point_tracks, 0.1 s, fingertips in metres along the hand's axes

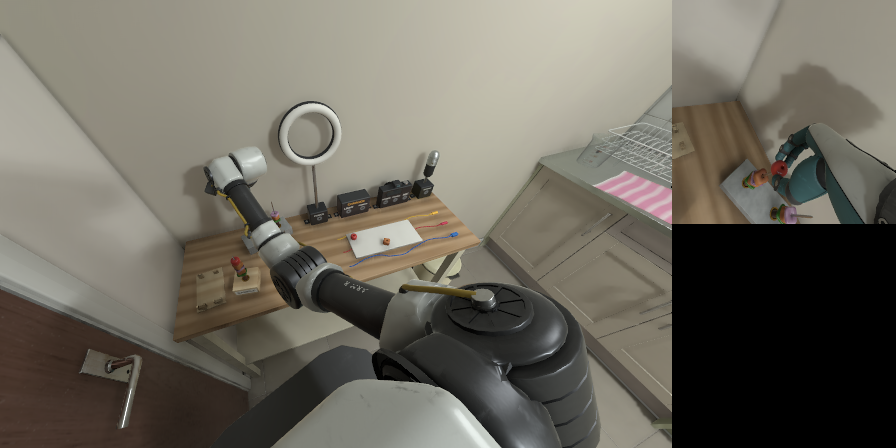R -307 -55 732, 0 68 73, -78 -46 42, 16, tips 15 31 124, 23 63 125, 6 62 125, -10 43 56, -22 42 51. Base. Head -36 47. Camera 697, 0 -67 -74
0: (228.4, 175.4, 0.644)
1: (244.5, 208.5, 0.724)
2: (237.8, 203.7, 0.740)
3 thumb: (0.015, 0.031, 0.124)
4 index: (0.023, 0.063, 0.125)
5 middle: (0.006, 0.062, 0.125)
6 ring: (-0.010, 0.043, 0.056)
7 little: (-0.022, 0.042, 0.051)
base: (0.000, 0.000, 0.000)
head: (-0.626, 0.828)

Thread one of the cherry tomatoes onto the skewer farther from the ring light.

0: (229.4, 177.7, 0.650)
1: (243.9, 209.3, 0.733)
2: (239.9, 206.5, 0.742)
3 thumb: (0.016, 0.051, 0.117)
4 index: (0.021, 0.051, 0.121)
5 middle: (0.005, 0.054, 0.122)
7 little: (-0.021, 0.041, 0.051)
